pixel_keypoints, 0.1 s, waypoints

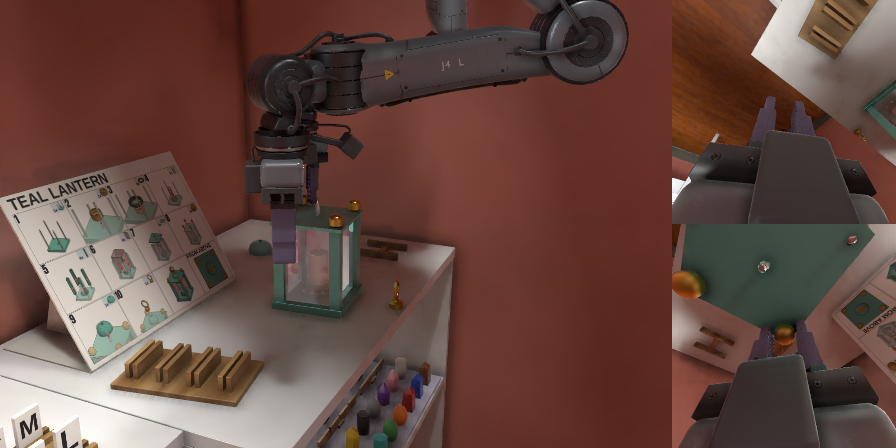R -69 -52 1293, -1 95 30, -92 12 -39, 32. L -66 33 833, 0 95 30, -6 -30 95, 24. Base. Camera 522, 0 -96 -30

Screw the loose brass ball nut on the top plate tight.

R464371500471456509459465490 L446399500448528500448545500 B500500500
